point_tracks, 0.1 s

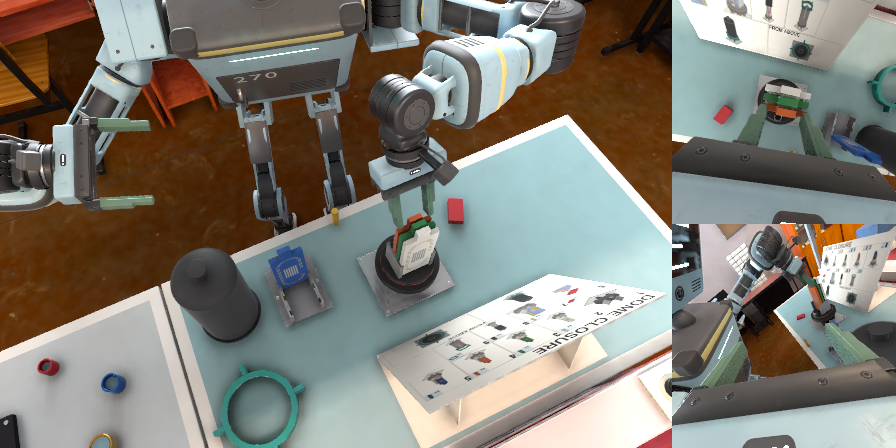R -300 -96 747, 97 -7 25, 11 98 -17, 110. L 130 -18 808, 19 71 68, -91 38 -15, 46. Base. Camera 951, -5 -46 -88
0: (57.2, 164.5, 0.718)
1: (140.8, 122.2, 0.758)
2: (144.6, 202.0, 0.736)
10: (405.8, 155.3, 0.726)
11: (394.5, 220.0, 0.803)
12: (429.4, 205.1, 0.813)
base: (0.000, 0.000, 0.000)

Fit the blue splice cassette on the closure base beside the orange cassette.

0: (57.2, 164.5, 0.718)
1: (140.8, 122.2, 0.758)
2: (144.5, 202.0, 0.736)
10: (398.4, 146.9, 0.705)
11: (387.5, 214.2, 0.782)
12: (423.4, 199.0, 0.792)
